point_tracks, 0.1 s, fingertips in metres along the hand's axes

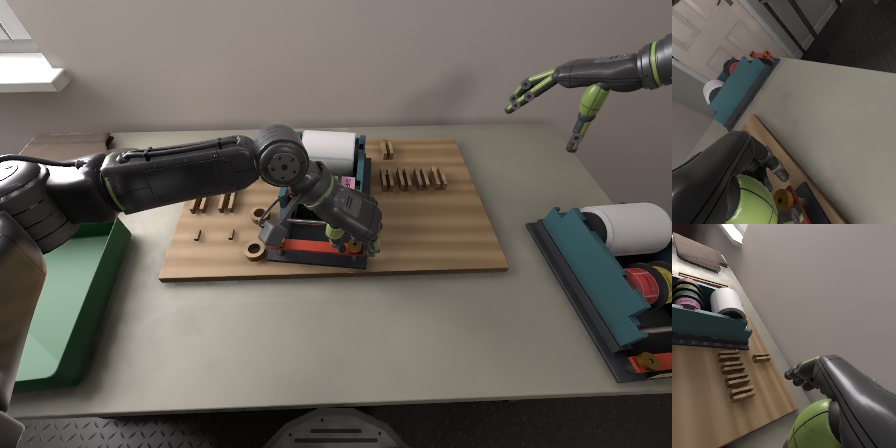R 351 -168 546, -19 56 81, -68 -66 30, 96, tips 15 -12 123, 21 106 124, 4 107 126, -12 107 121, -28 104 102. L 32 45 559, 3 52 85, -97 -19 15, 16, tips 15 -25 125, 15 -69 126, 6 -43 74, -10 -40 66, -21 -39 59. Base. Head 0 52. Camera 545, 0 -62 -78
0: (601.3, 55.1, 0.449)
1: (571.8, 144.3, 0.529)
2: (512.0, 105.4, 0.564)
3 thumb: (0.015, -0.012, 0.123)
4 index: (0.021, 0.106, 0.124)
5 middle: (0.004, 0.107, 0.126)
6 ring: (-0.012, 0.107, 0.121)
7 little: (-0.028, 0.104, 0.102)
10: (354.8, 210.8, 0.457)
11: (343.3, 246.7, 0.562)
12: (363.4, 250.8, 0.556)
13 thumb: (0.015, -0.025, 0.125)
14 index: (0.015, -0.069, 0.126)
15 middle: (0.006, -0.043, 0.074)
16 ring: (-0.010, -0.040, 0.066)
17 little: (-0.021, -0.039, 0.059)
base: (0.000, 0.000, 0.000)
head: (-0.001, 0.901)

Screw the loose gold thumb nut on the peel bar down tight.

0: (602.0, 55.5, 0.450)
1: (572.4, 144.5, 0.530)
2: (512.7, 105.6, 0.565)
3 thumb: (0.015, -0.013, 0.123)
5 middle: (0.004, 0.107, 0.125)
6 ring: (-0.012, 0.106, 0.121)
7 little: (-0.028, 0.105, 0.102)
10: (363.9, 206.6, 0.461)
11: (353.9, 243.8, 0.565)
12: (367.3, 246.6, 0.562)
14 index: (0.015, -0.066, 0.125)
17 little: (-0.021, -0.040, 0.059)
base: (0.000, 0.000, 0.001)
